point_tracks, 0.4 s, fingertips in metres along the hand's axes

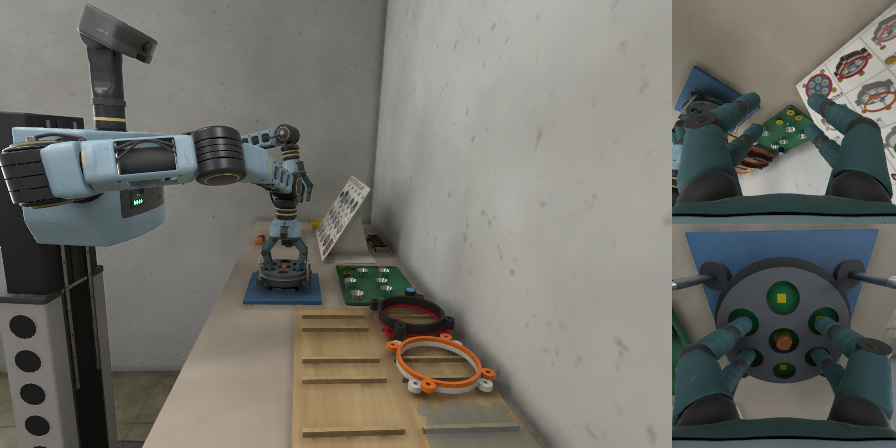R -142 113 1021, -6 97 23, -99 -4 -10, 60, tips 19 -38 130, 19 38 131, -19 38 131, -19 -40 131. L -132 -85 1267, 15 99 6, 65 -14 75, 45, tips 18 30 131, 19 -31 131, -19 -31 131, -19 31 131. Base. Camera 422, 5 -97 -23
0: (284.6, 221.7, 0.993)
1: (298.0, 264.3, 1.025)
2: (268.8, 263.6, 1.017)
3 thumb: (0.019, -0.038, 0.130)
4 index: (0.019, 0.038, 0.131)
5 middle: (-0.019, 0.038, 0.131)
6 ring: (-0.019, -0.040, 0.131)
10: (291.2, 163.3, 1.260)
11: (303.3, 197.3, 1.291)
12: (289.5, 199.0, 1.242)
13 thumb: (0.018, 0.030, 0.131)
14 index: (0.019, -0.031, 0.131)
15 middle: (-0.019, -0.031, 0.131)
16 ring: (-0.019, 0.031, 0.131)
base: (0.000, 0.000, 0.000)

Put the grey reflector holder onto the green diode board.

0: (285.1, 213.5, 0.988)
1: (298.5, 256.5, 1.020)
2: (269.0, 255.7, 1.012)
3 thumb: (0.019, -0.038, 0.131)
5 middle: (-0.019, 0.039, 0.131)
6 ring: (-0.019, -0.038, 0.131)
10: (291.2, 163.3, 1.260)
11: (303.4, 197.4, 1.291)
12: (289.5, 199.1, 1.242)
base: (0.000, 0.000, 0.001)
